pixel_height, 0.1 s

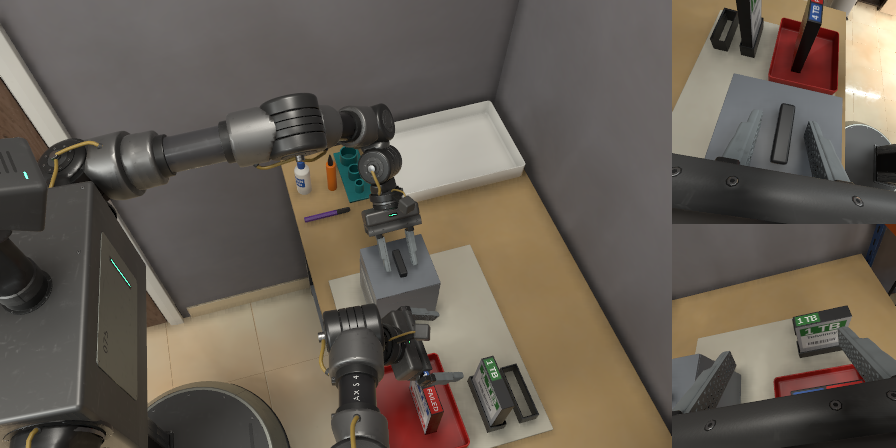R 146 1051 410, 77 60 21, 26 0 -96, 110. L 84 1107 615, 18 70 -69, -97 1 -25, 46. Base. Camera 1301, -4 84 54, 100 4 0

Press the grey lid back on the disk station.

R442345250 L399260201500500500500 B500500500
